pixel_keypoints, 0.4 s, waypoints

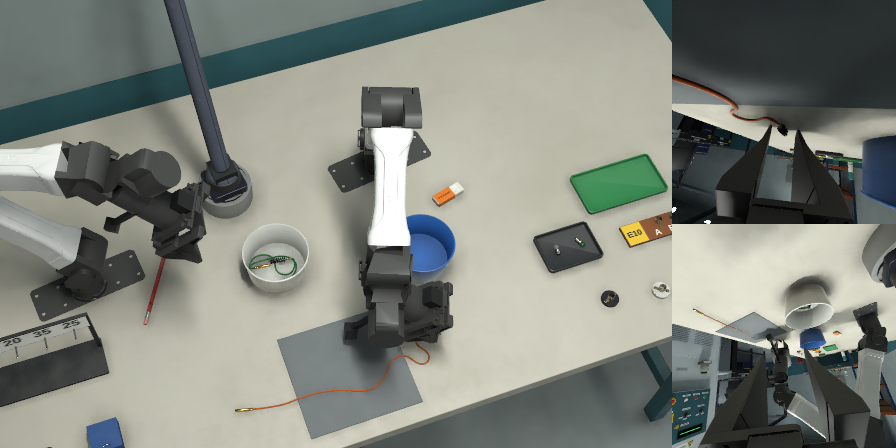R -230 35 1622, 69 42 59, 5 -84 54, 50. L 166 188 1719, 69 40 60, 5 -86 51, 31. Camera 1582, 1 -51 -86

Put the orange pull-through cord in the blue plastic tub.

R303485500 L548623500593641499593675501
